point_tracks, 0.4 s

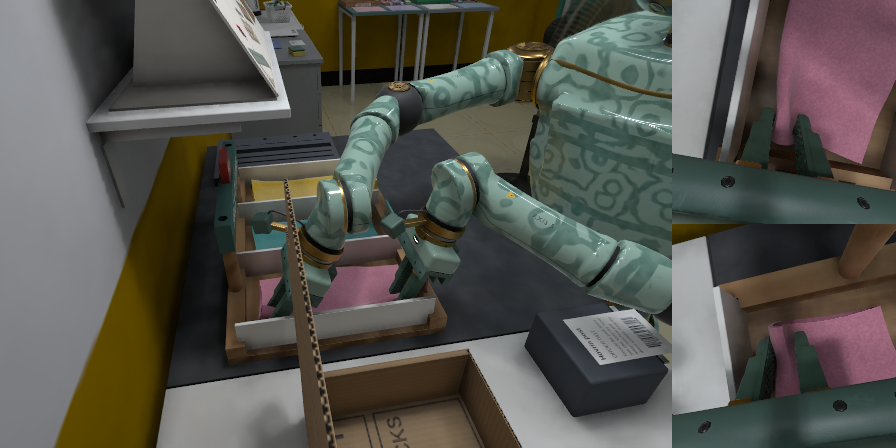R -93 136 650, -49 77 41, -19 -56 81, 21. L 104 114 678, -34 81 48, -18 -56 81, 21. Base. Camera 522, -1 -82 -57
0: (311.2, 253.6, 0.600)
1: (275.9, 320.5, 0.633)
2: (274.0, 301.2, 0.666)
10: (432.9, 234.2, 0.621)
11: (395.4, 284.6, 0.695)
12: (403.3, 302.3, 0.661)
base: (0.000, 0.000, 0.000)

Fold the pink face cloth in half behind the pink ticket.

0: (311.7, 246.0, 0.592)
1: (275.9, 314.1, 0.625)
2: (273.9, 294.9, 0.658)
10: (435.3, 226.8, 0.613)
11: (397.1, 278.6, 0.687)
12: (405.1, 296.1, 0.654)
